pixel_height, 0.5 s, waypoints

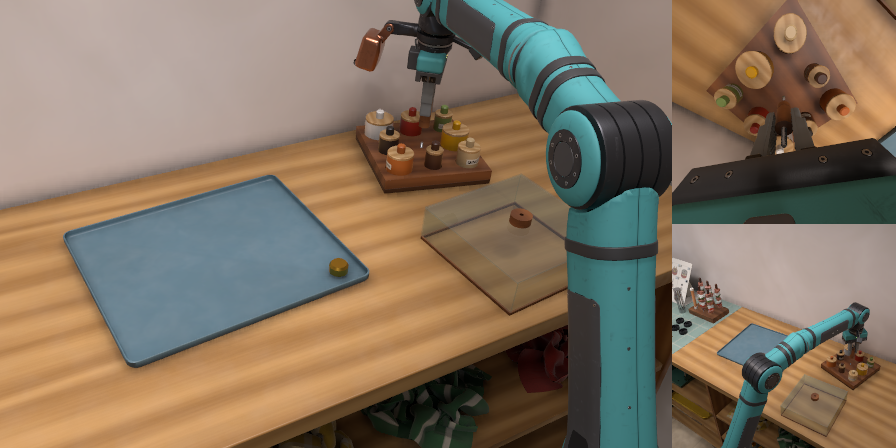R 204 624 1254, 0 100 0, -23 0 -97, 21. Base. Camera 748, 3 59 81, 100 -4 0

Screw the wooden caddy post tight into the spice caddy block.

R424117097500500500479 B500500500
